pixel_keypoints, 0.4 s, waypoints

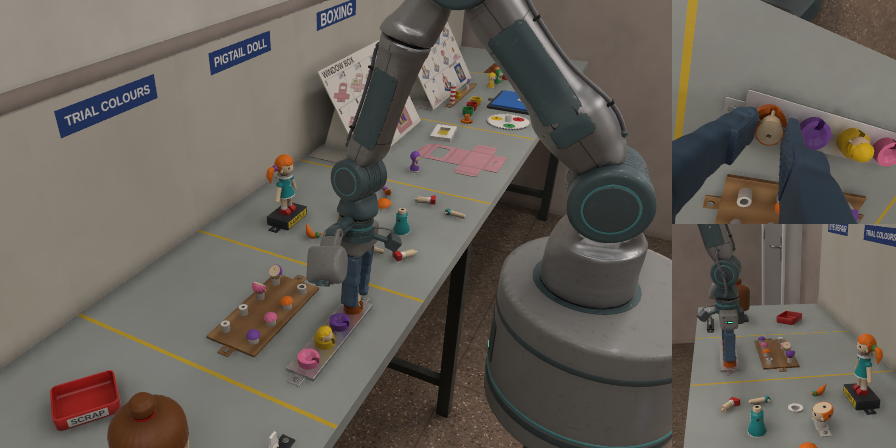R 28 143 1161, -5 91 42, -46 35 -82, 27. Base. Camera 760, -1 -86 -51

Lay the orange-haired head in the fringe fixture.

R517531504520604507507624500 B500500500
